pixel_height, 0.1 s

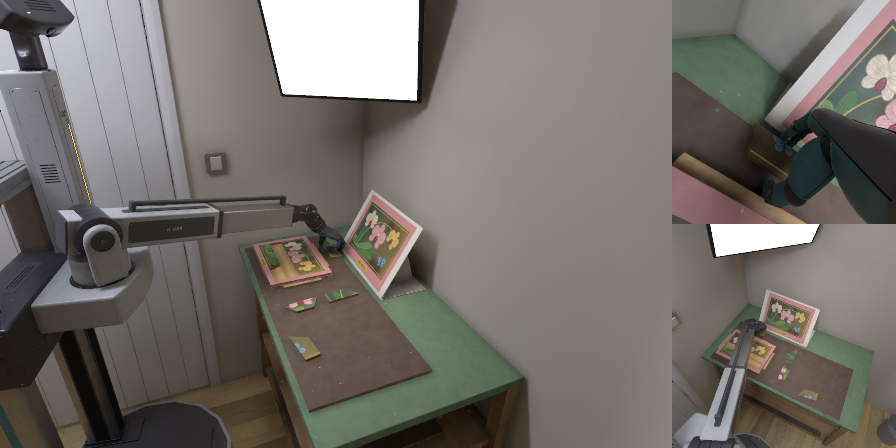R -20 841 1524, -1 100 0, 94 1 33, 59, tips 15 10 122, 24 85 123, 6 85 122, -9 31 78, -18 32 70. Base. Camera 868, 0 42 91, 100 0 0

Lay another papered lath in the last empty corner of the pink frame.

R331250025500500499493t500504500i500495500m500495500r500500499l501501500 B500500500
